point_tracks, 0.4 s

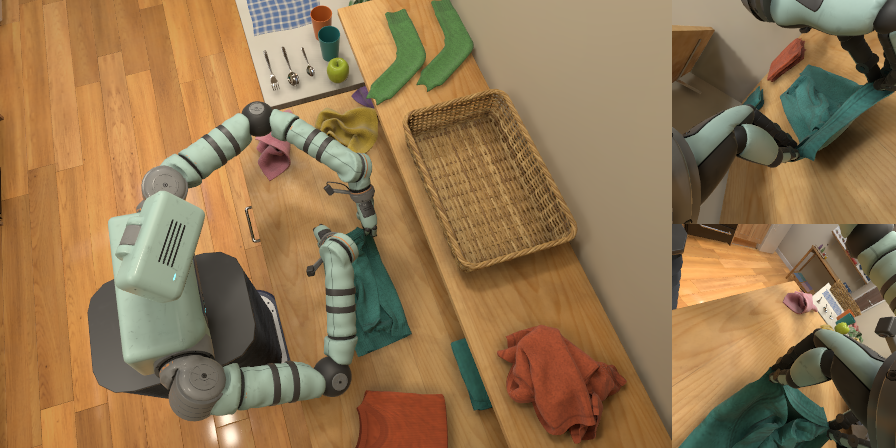R -34 58 1315, 4 39 92, -38 -84 38, 0, tips 13 32 106, 17 42 105, 7 43 106. L 86 20 1324, 7 45 89, -40 -80 44, 0, tips 13 -31 105, 18 -42 105, 5 -40 104. Base. Camera 2130, -4 -38 -93
0: (319.4, 227.4, 1.205)
1: (324.0, 247.3, 1.312)
2: (321.3, 241.0, 1.319)
3: (0.013, 0.032, 0.106)
4: (0.017, 0.042, 0.105)
5: (0.007, 0.043, 0.106)
10: (365.7, 209.5, 1.218)
11: (364.8, 227.3, 1.329)
12: (367.9, 233.2, 1.320)
13: (0.013, -0.031, 0.105)
14: (0.018, -0.042, 0.105)
15: (0.005, -0.040, 0.104)
base: (0.000, 0.000, 0.000)

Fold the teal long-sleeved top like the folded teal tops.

0: (324.7, 238.7, 1.169)
1: (328.0, 256.4, 1.279)
2: (325.2, 249.7, 1.285)
3: (0.016, 0.063, 0.091)
4: (0.016, 0.024, 0.097)
5: (0.005, 0.033, 0.100)
10: (371.7, 217.9, 1.184)
11: (370.1, 235.2, 1.296)
12: (373.4, 241.3, 1.287)
13: (0.016, -0.059, 0.091)
14: (0.015, -0.023, 0.096)
15: (0.004, -0.035, 0.101)
